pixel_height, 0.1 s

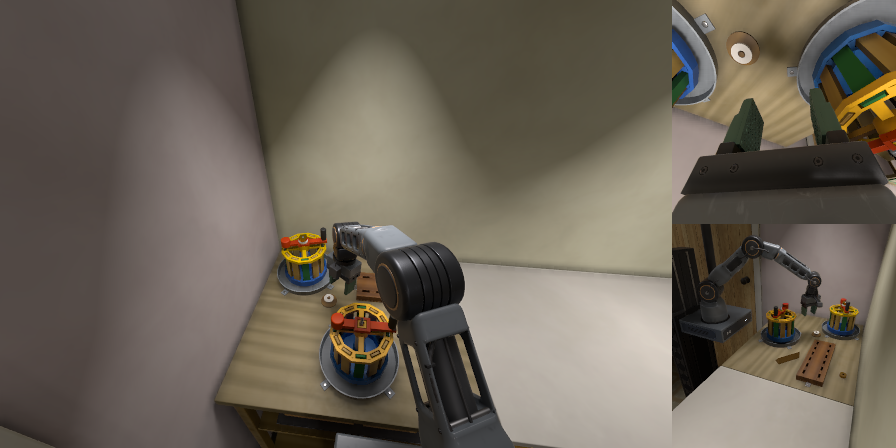R 19 604 512, -6 99 -8, 72 -1 -70, 54. Base. Camera 769, 0 59 81, 100 0 0

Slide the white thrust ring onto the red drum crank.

R334286117505508496500 B500500500
